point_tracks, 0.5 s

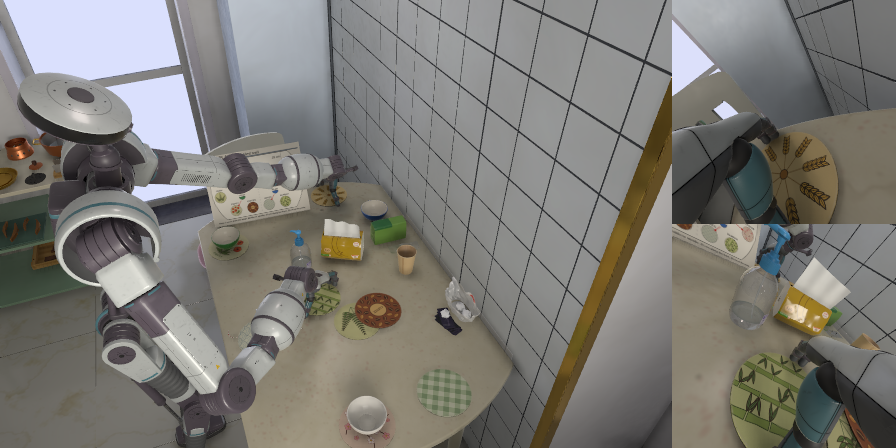R -63 274 1924, 6 77 64, 50 -58 65, 119, tips 23 -30 142, 29 148 141, 5 149 143. L -33 -136 2417, 3 77 64, 44 56 -70, 119, tips 22 31 142, 29 -145 143, 5 -145 143. Base. Camera 1441, -4 -77 -64
0: (314.8, 275.1, 1.848)
1: (307.6, 311.3, 1.879)
2: (327.3, 285.7, 1.969)
3: (0.023, -0.030, 0.142)
4: (0.029, 0.148, 0.141)
5: (0.005, 0.149, 0.143)
10: (326.8, 171.5, 2.340)
11: (334.5, 201.4, 2.368)
12: (321.3, 185.5, 2.465)
13: (0.022, 0.031, 0.142)
14: (0.029, -0.145, 0.143)
15: (0.005, -0.145, 0.143)
base: (0.000, 0.000, 0.000)

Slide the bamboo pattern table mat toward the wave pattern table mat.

0: (308.7, 293.0, 1.793)
1: (307.9, 331.8, 1.815)
2: (314.5, 301.7, 1.922)
3: (0.022, -0.028, 0.143)
4: (0.030, 0.144, 0.143)
5: (0.006, 0.144, 0.145)
10: (326.4, 172.9, 2.345)
11: (334.1, 202.7, 2.373)
12: (320.7, 186.9, 2.470)
13: (0.024, 0.028, 0.144)
14: (0.029, -0.143, 0.144)
15: (0.005, -0.144, 0.144)
